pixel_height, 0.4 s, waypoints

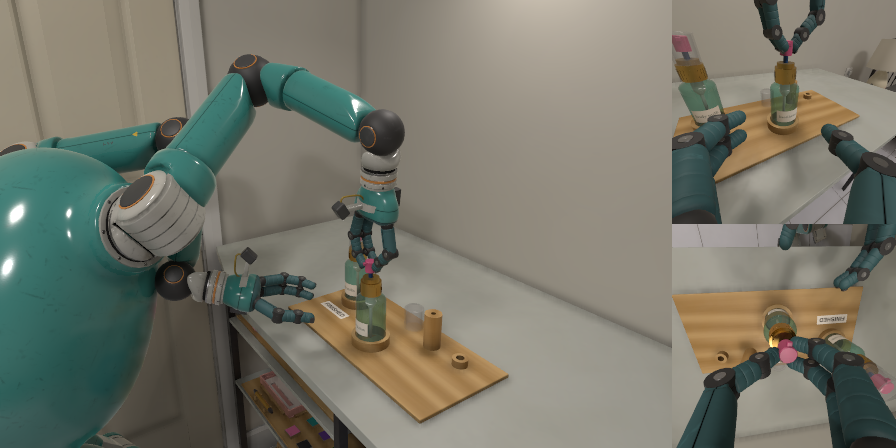R 60 361 811, -4 99 12, -55 -12 83, 6, tips 0 -11 143, 12 14 146, -12 10 146. L -60 438 808, 97 23 4, 4 1 -100, 83, tips 0 51 146, 12 -49 146, -12 -50 146. Camera 533, 0 33 94, 100 1 0

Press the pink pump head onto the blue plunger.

R372260174500500500504t500497500i500502500m500502500 L305302095500500500501t500500500i500500500m500500500
